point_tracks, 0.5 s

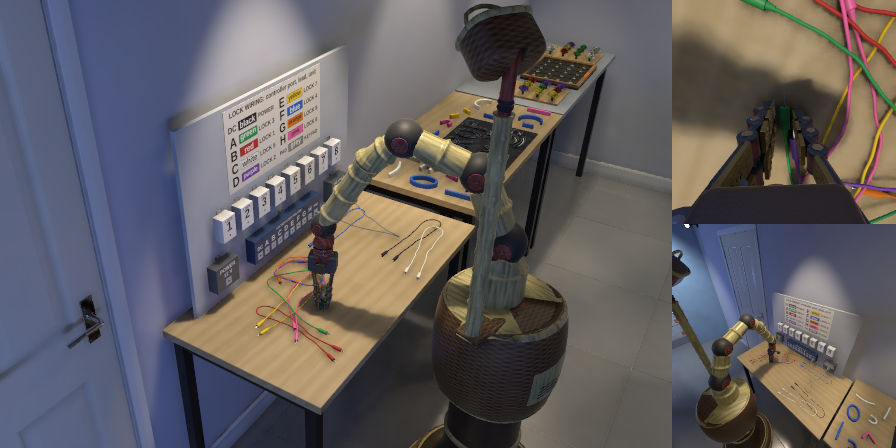R -45 252 2263, -2 89 45, -99 -9 13, 20. Base. Camera 1453, 1 -84 -54
0: (321.9, 268.0, 2.209)
1: (327.3, 300.1, 2.260)
2: (315.4, 298.9, 2.266)
base: (0.000, 0.000, 0.000)

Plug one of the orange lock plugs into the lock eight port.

0: (322.3, 268.5, 2.210)
1: (326.6, 300.5, 2.261)
2: (316.4, 299.3, 2.266)
